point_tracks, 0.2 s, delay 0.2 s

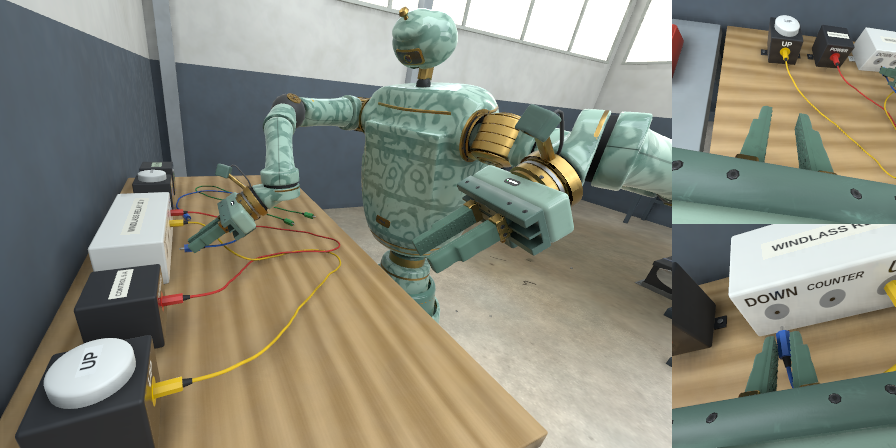R -282 38 616, -80 59 -9, -39 -41 83, 14. L 106 30 338, -85 53 5, -20 -42 89, 26. Base. Camera 369, 10 -91 -40
0: (244.5, 207.0, 0.627)
1: (195.2, 245.9, 0.602)
2: (194.9, 238.1, 0.630)
10: (527.2, 192.3, 0.332)
11: (421.8, 240.2, 0.359)
12: (442.1, 261.2, 0.317)
base: (0.000, 0.000, 0.000)

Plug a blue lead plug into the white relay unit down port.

0: (241.1, 207.9, 0.623)
1: (191.5, 245.5, 0.604)
2: (191.4, 240.9, 0.620)
10: (527.1, 192.5, 0.332)
11: (421.7, 240.3, 0.359)
12: (442.0, 261.3, 0.318)
